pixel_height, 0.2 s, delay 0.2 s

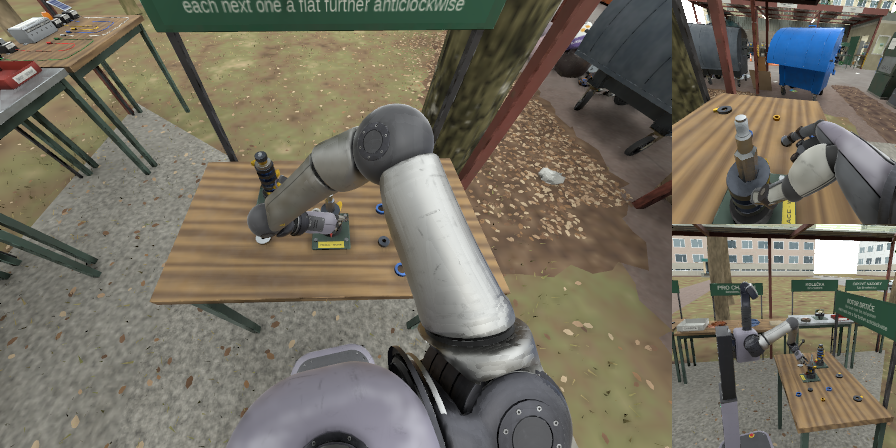R -12 493 353, 20 72 66, 96 0 -29, 47, tips 13 -1 105, 13 79 105, 5 37 62, -8 34 55. Base. Head -11 57. Camera 627, 0 84 55, 100 0 0

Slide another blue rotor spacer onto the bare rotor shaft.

R359241117497517501492t500505500i500494500m500500500r500500499 B500500500 E500500
